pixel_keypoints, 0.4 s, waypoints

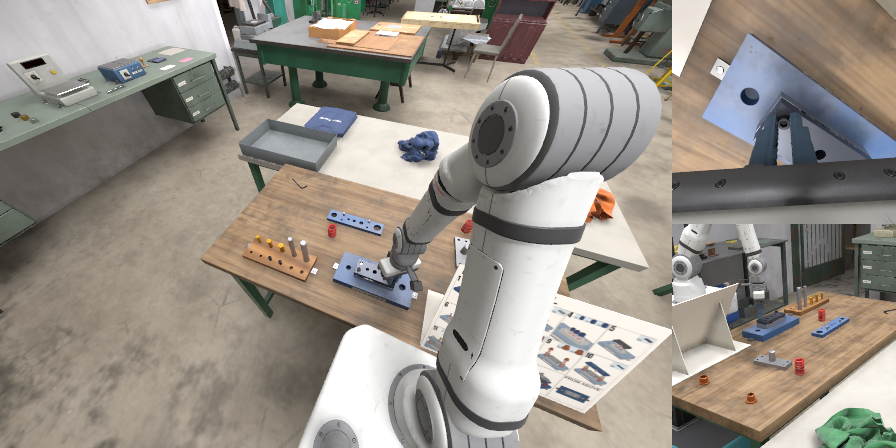R 183 180 727, 0 63 78, -95 24 -19, 12. Base. Camera 766, 0 -62 -78

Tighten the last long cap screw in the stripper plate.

R563554500557580498552582502 B500500500
